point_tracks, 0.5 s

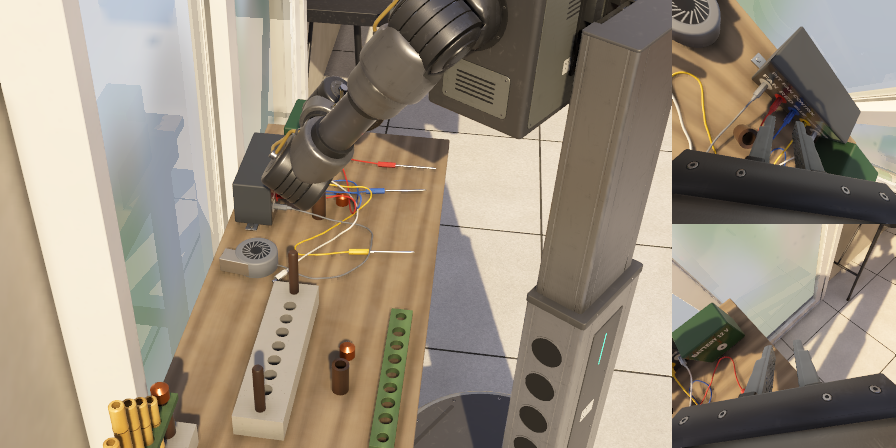R 169 -368 2128, -50 31 81, 66 -46 59, 25. L -65 -117 1938, -55 50 66, -26 -86 44, 24. Base. Camera 1221, 0 -79 -62
0: (441.4, 35.0, 2.031)
1: (403.7, 63.6, 2.115)
2: (415.9, 56.4, 2.141)
10: (335.5, 132.9, 1.859)
11: (300.6, 157.2, 1.948)
12: (305.9, 175.1, 1.929)
base: (0.000, 0.000, 0.000)

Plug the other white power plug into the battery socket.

0: (441.5, 35.0, 2.030)
1: (403.7, 63.5, 2.114)
2: (416.0, 56.4, 2.140)
10: (334.5, 140.3, 1.835)
11: (297.5, 167.8, 1.918)
12: (305.0, 185.4, 1.899)
